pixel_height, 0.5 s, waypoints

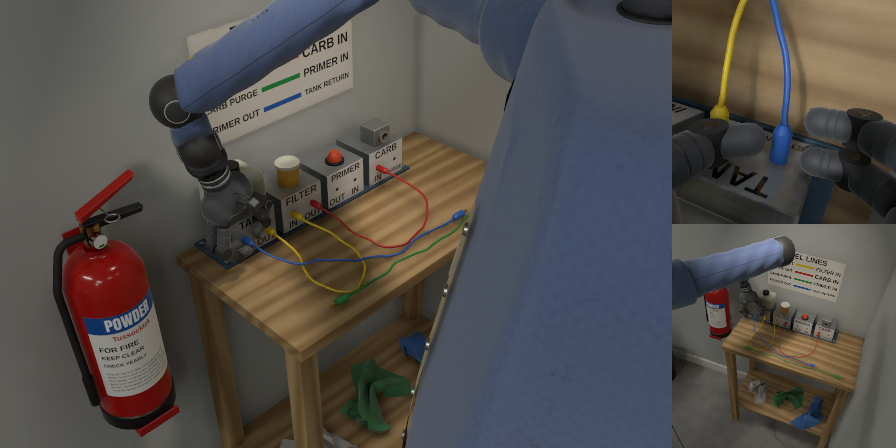R -204 865 1178, 22 95 21, -61 30 -73, 24, tips 0 -24 159, 15 23 160, -15 23 160. Base. Camera 919, -2 57 82, 100 4 0

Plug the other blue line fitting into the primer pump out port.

R258227098501517504500t500500500i500500500m500500500 B500500500
